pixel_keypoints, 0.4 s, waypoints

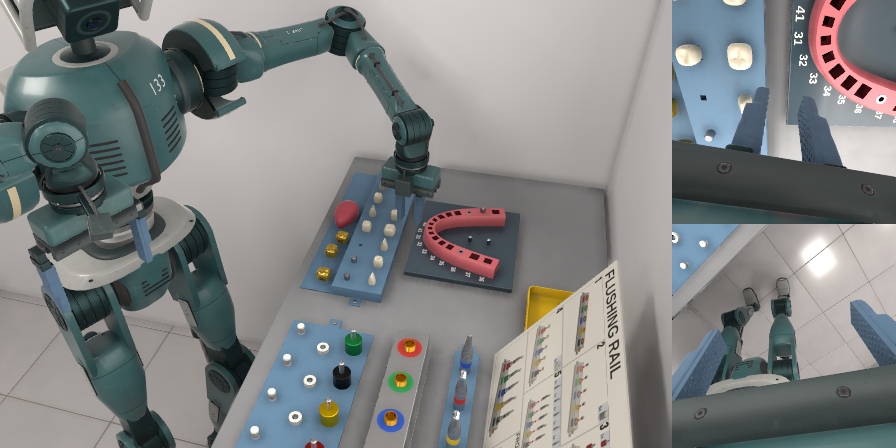R -295 66 826, 3 79 62, -67 47 -58, 110. L 154 -19 1354, 4 79 61, 89 25 -39, 27. Base. Camera 923, -3 -79 -62

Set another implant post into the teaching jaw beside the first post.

R244462500 L527441478538512485516514472
